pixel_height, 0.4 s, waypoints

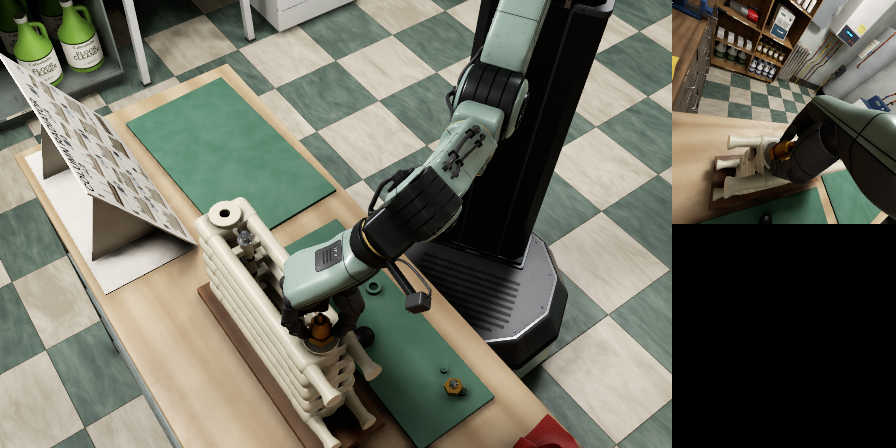R -22 861 483, 0 100 -4, -100 0 -4, 18, tips 19 30 149, 20 79 150, 9 54 76, -13 52 67. Base. Camera 1126, 0 79 61, 100 0 0

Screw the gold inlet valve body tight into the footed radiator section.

R328324263485499499505t501495500i500504499m500500501r500500500 B500500500
